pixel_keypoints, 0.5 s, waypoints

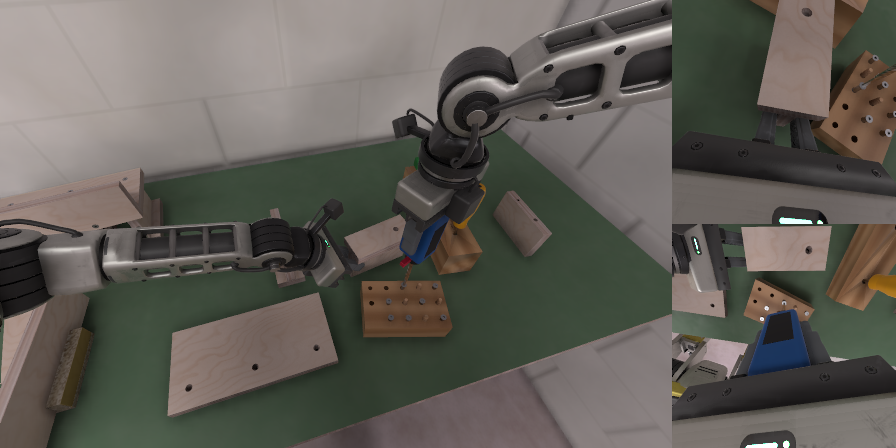R 124 18 416, 0 64 77, 77 -49 41, 42. L 37 73 576, 64 22 74, 44 69 -58, 17. Base. Head 0 50. Camera 536, 0 -64 -77

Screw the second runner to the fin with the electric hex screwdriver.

R626334339582479379607451376 L476540500520559509515547491 B500500500 E501500
